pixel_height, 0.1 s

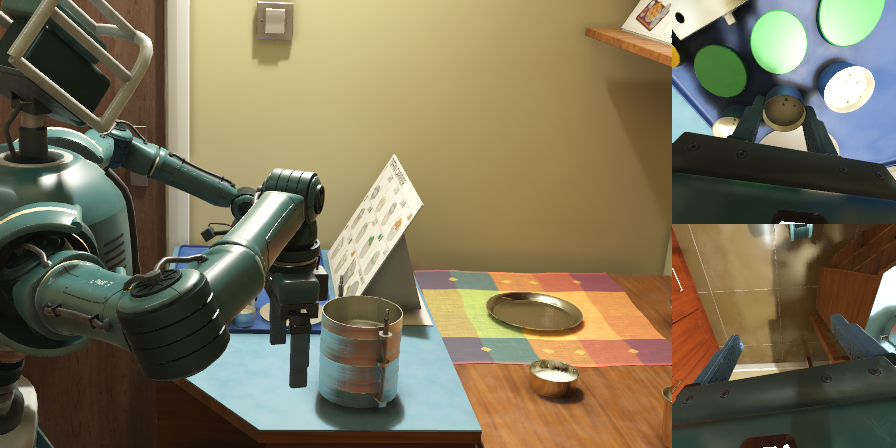R -35 522 1074, 0 100 1, -26 -1 97, 110. L -156 766 1834, 0 100 1, 52 0 85, 47. Base. Camera 797, 1 31 95, 100 -5 0

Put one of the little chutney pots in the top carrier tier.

R287354275 L245285062500500500490 B500500500
